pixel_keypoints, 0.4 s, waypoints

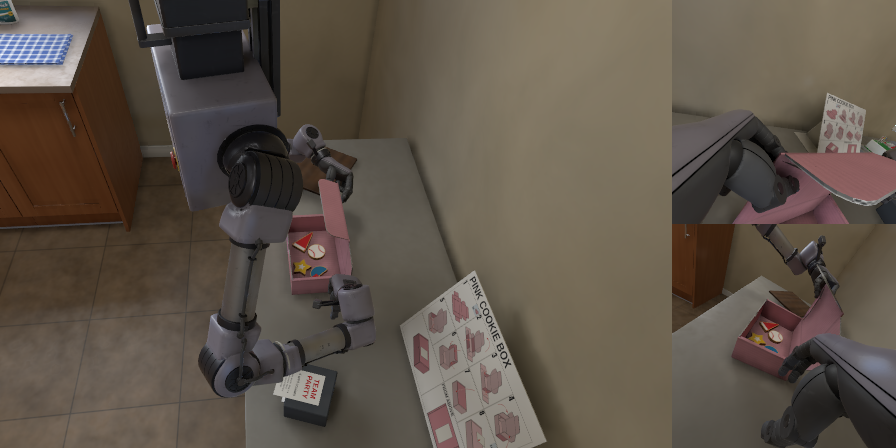R -6 209 1281, -19 62 76, 2 -78 63, 58, tips 15 10 124, 24 83 125, 5 83 125, -11 40 66, -27 38 59. L 13 -74 1458, -2 98 -22, -100 -4 -7, 2, tips 16 -31 123, 21 -48 124, 5 -48 126, -12 -43 57, -28 -39 52. Base. Camera 1252, 8 -64 -76

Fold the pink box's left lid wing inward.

R543581511519628510523595506t501501500i500500500m500500500r500500500l500500500 L503408503500464504504464503t503461481i499517491m500522485r500500500l500499499 B500500500
